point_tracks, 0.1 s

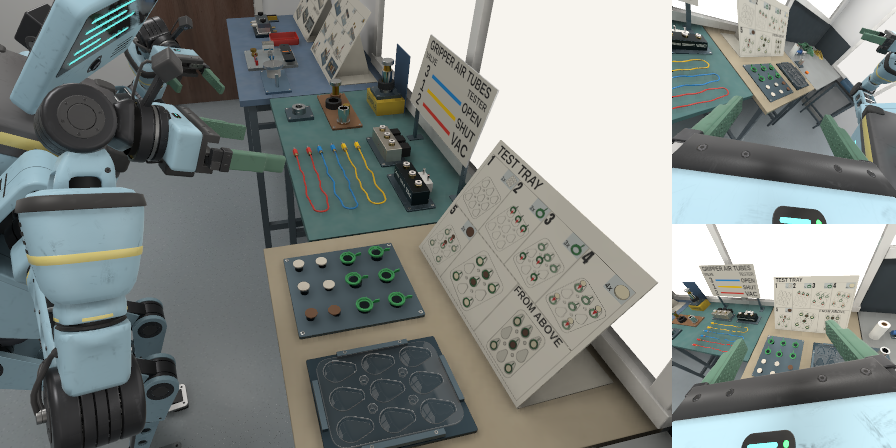R -108 -102 622, 79 2 61, 54 46 -71, 110. L -313 -313 1083, 65 70 -31, -58 19 -79, 110. Base. Camera 735, 0 -78 -63
0: (160.0, 133.1, 0.548)
1: (233.8, 129.6, 0.668)
2: (275.2, 163.7, 0.576)
10: (169.8, 55.1, 1.120)
11: (173.8, 84.8, 1.031)
12: (220.2, 86.9, 1.134)
base: (0.000, 0.000, 0.000)

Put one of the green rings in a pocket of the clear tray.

0: (164.8, 133.7, 0.553)
1: (236.7, 131.5, 0.673)
2: (278.4, 165.8, 0.581)
10: (169.6, 55.0, 1.120)
11: (173.7, 84.8, 1.031)
12: (220.0, 86.9, 1.134)
